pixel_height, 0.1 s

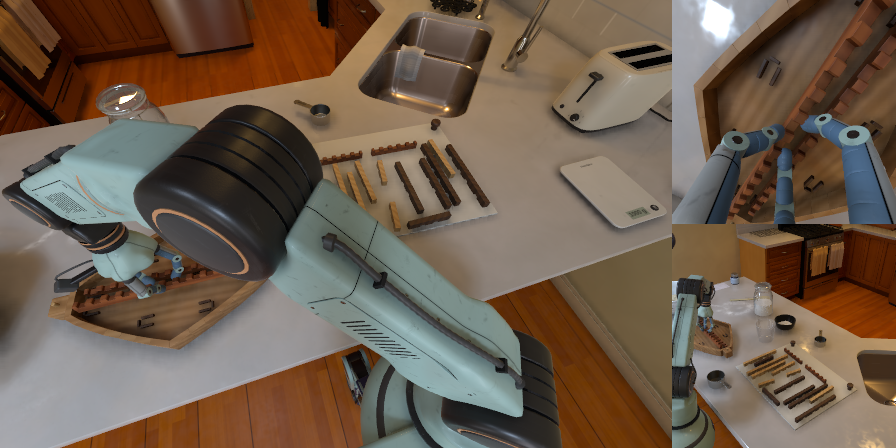R -366 537 177, 5 98 -18, -26 18 95, 28, tips 0 -7 146, 25 15 147, -25 16 147. Base. Camera 596, 0 86 52, 100 0 0

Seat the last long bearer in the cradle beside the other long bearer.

R160284055502500501485t500511494i497491498m504492498
